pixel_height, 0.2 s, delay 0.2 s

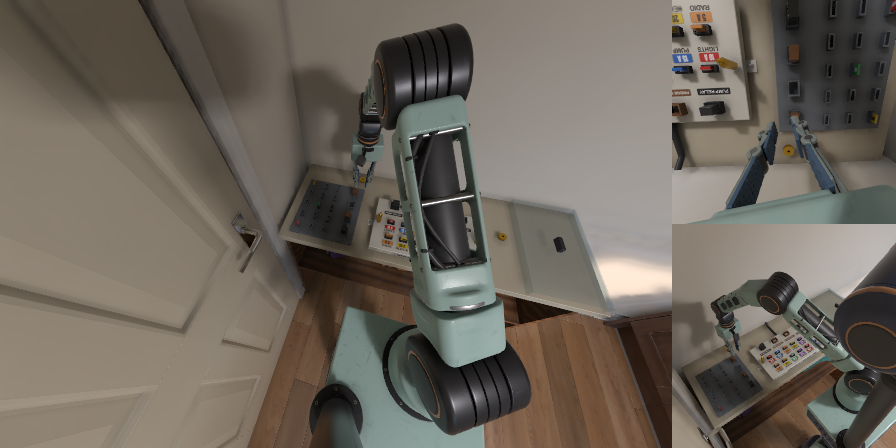R 95 607 570, 0 100 0, -100 0 4, 26. Base. Camera 702, 0 84 54, 100 0 0

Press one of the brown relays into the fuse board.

R355182079501525500500 B500500500
